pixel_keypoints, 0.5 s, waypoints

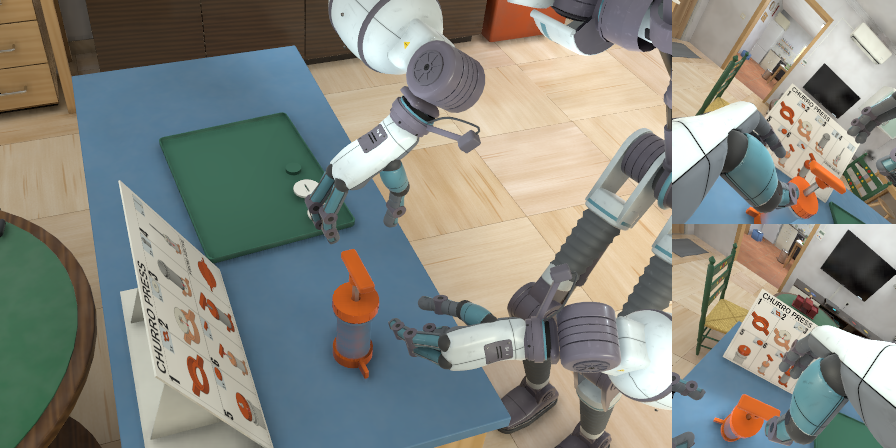R 37 -3 1128, -3 74 67, -96 16 -22, 73, tips 21 11 153, 34 105 154, 9 105 154. L 119 139 1139, -67 -25 70, 72 -46 53, 26, tips 21 -26 153, 22 -90 155, 9 -55 93. Base. Camera 1065, 3 -74 -67

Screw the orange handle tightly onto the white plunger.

R528398498555485499491501498t500497500i500503500m500503500 L641678500t500501500i500500500m500501500 B500500500
